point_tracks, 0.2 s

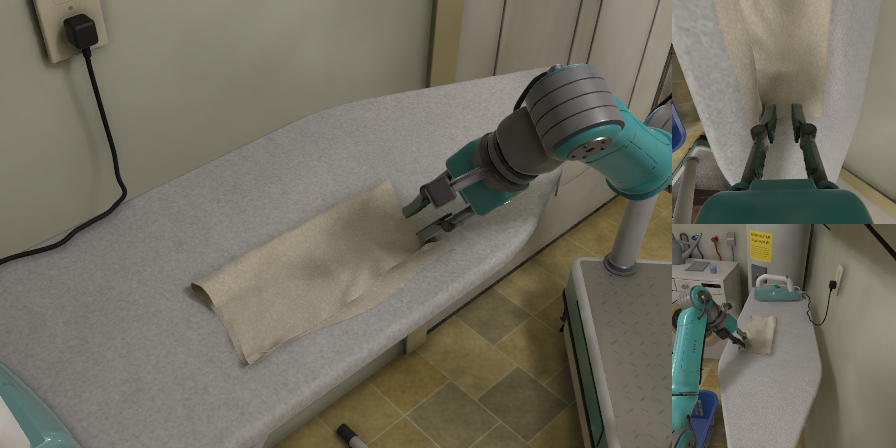R 103 -7 921, -52 42 74, -52 -85 11, 20. Camera 1521, 0 -74 -67
0: (492.9, 168.2, 0.832)
1: (432.6, 231.2, 0.919)
2: (414.5, 202.3, 0.923)

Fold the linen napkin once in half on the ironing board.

0: (503.1, 177.7, 0.825)
1: (441.2, 240.2, 0.912)
2: (422.9, 211.0, 0.916)
